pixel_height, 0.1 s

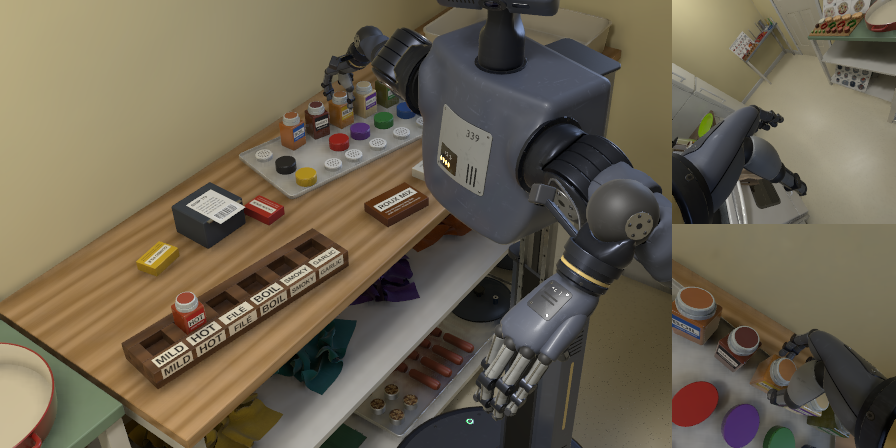R -64 1161 2042, 0 100 0, -68 0 73, 55, tips 15 11 125, 24 81 125, 6 81 125, -9 40 66, -21 39 59. L 167 774 705, 0 100 0, 85 0 52, 96, tips 15 12 123, 21 -106 124, 4 -106 125, -13 -107 122, -28 -104 102. Base. Camera 1238, -4 61 79, 100 6 0

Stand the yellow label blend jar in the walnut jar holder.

R339101071500500500492t500504500i500495500m500495500r500500500l500500500 L523374463 B500500500
